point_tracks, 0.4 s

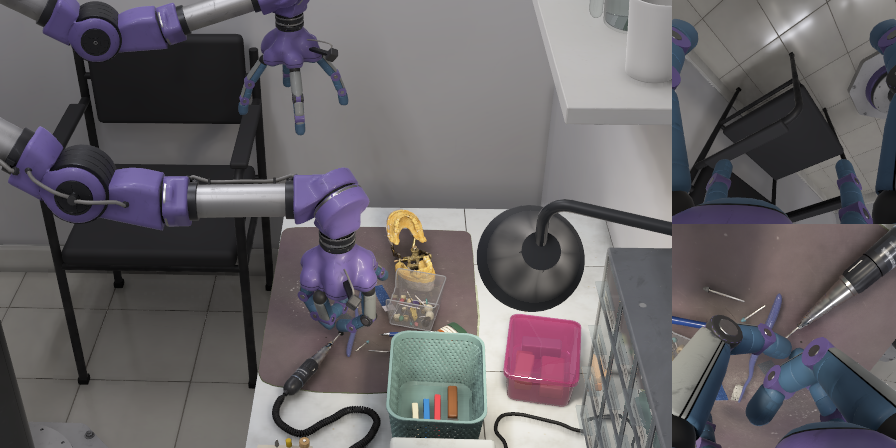R 7 179 1761, 2 82 58, -85 -29 45, 5, tips 0 -4 164, -26 0 113, 0 21 170, -146 0 157. L -93 -265 2233, 2 82 57, 16 56 -81, 195, tips 0 110 179, 110 0 179, 0 -110 179, -110 0 179. Camera 1186, -2 -82 -57
0: (337.4, 271.9, 1.691)
1: (345.1, 329.1, 1.755)
2: (333.0, 324.3, 1.766)
3: (0.000, -0.004, 0.164)
4: (-0.026, 0.000, 0.113)
5: (0.000, 0.021, 0.170)
6: (-0.146, 0.000, 0.157)
10: (290.1, 51.7, 2.164)
11: (299.0, 125.8, 2.145)
12: (286.7, 79.9, 2.320)
13: (0.000, 0.110, 0.179)
14: (0.110, 0.000, 0.179)
15: (0.000, -0.110, 0.179)
16: (-0.110, 0.000, 0.179)

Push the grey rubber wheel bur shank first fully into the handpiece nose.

0: (334.5, 263.2, 1.673)
1: (345.6, 322.5, 1.734)
2: (327.2, 315.0, 1.751)
5: (0.000, 0.034, 0.178)
